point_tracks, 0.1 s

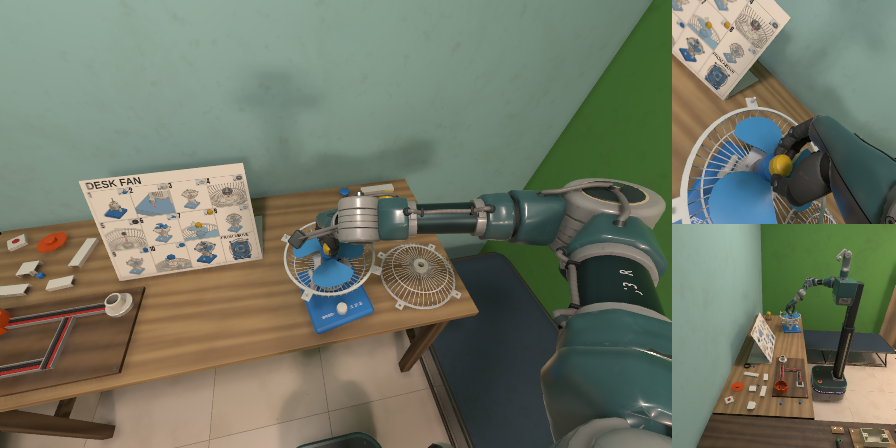R -17 55 644, -1 66 75, -36 -70 62, 22, tips 14 29 124, 24 65 125, 6 67 125, -10 43 56, -22 42 51. Base. Camera 725, 0 -66 -75
0: (327.7, 210.9, 0.555)
1: (331.1, 252.9, 0.631)
2: (325.0, 239.6, 0.657)
3: (0.014, 0.029, 0.124)
4: (0.024, 0.065, 0.125)
5: (0.006, 0.067, 0.125)
6: (-0.010, 0.043, 0.056)
7: (-0.022, 0.042, 0.051)
base: (0.000, 0.000, 0.000)

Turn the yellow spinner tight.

0: (328.1, 210.3, 0.554)
1: (331.6, 252.5, 0.630)
2: (325.5, 239.0, 0.657)
3: (0.014, 0.028, 0.124)
4: (0.024, 0.066, 0.125)
5: (0.006, 0.068, 0.125)
6: (-0.011, 0.044, 0.055)
